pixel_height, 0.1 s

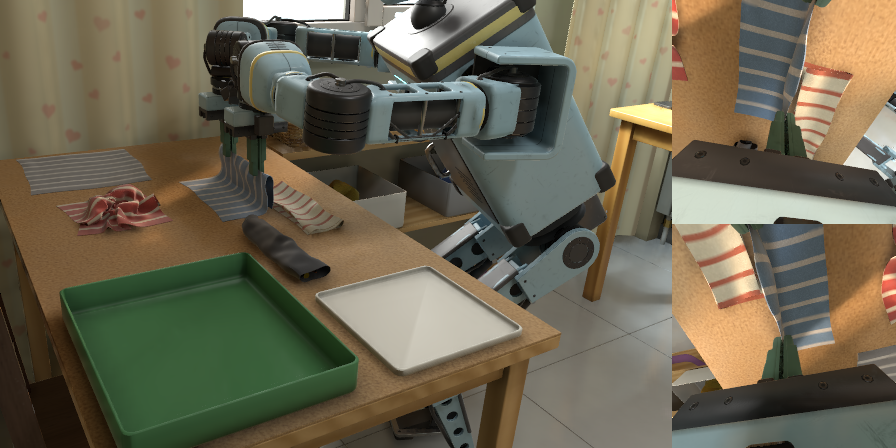R -202 426 1348, 1 100 0, -86 0 -52, 2. L -134 426 1239, 1 100 -1, 85 0 52, 2. Base. Camera 506, 2 40 92, 100 -5 0

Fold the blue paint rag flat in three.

R226150079501500498499 L253168078500500499502
